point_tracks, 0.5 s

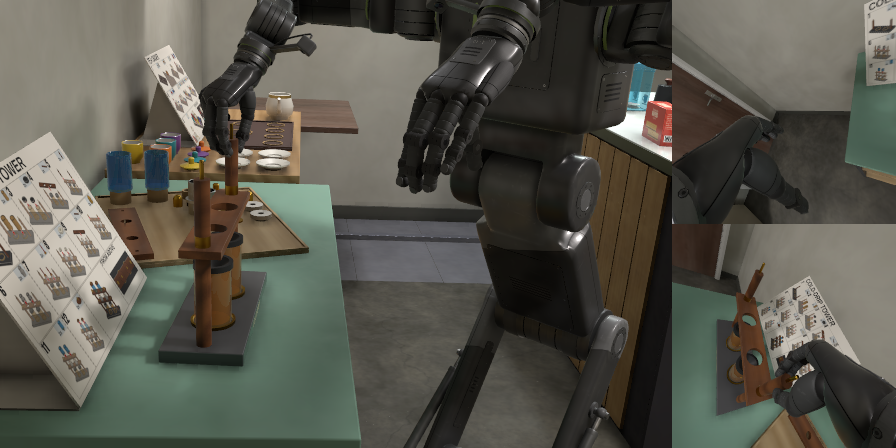R -174 -129 1235, -4 95 32, -64 22 -74, 14, tips 15 32 123, 23 61 125, 6 60 125, -10 42 56, -22 42 51. L 113 -59 775, -4 95 31, 69 -20 70, 96, tips 15 12 123, 21 -106 124, 4 -106 125, -13 -107 122, -28 -104 102. Base. Camera 528, 4 -95 -31
0: (230.5, 72.9, 1.197)
1: (238.1, 144.2, 1.248)
2: (223.2, 147.0, 1.223)
3: (0.015, 0.032, 0.123)
4: (0.023, 0.061, 0.125)
5: (0.006, 0.060, 0.125)
6: (-0.010, 0.042, 0.056)
7: (-0.022, 0.042, 0.051)
10: (453.2, 50.0, 0.737)
11: (473.3, 159.3, 0.815)
12: (408.0, 175.5, 0.735)
13: (0.015, 0.012, 0.123)
14: (0.021, -0.106, 0.124)
15: (0.004, -0.106, 0.125)
16: (-0.013, -0.107, 0.122)
17: (-0.028, -0.104, 0.102)
base: (0.000, 0.000, 0.000)

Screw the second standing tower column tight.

0: (230.5, 73.1, 1.196)
1: (236.7, 146.2, 1.233)
2: (224.9, 145.5, 1.235)
3: (0.019, 0.055, 0.115)
4: (0.022, 0.050, 0.121)
5: (0.006, 0.049, 0.120)
7: (-0.021, 0.042, 0.051)
10: (453.6, 50.4, 0.737)
11: (473.6, 159.7, 0.815)
12: (408.3, 175.9, 0.734)
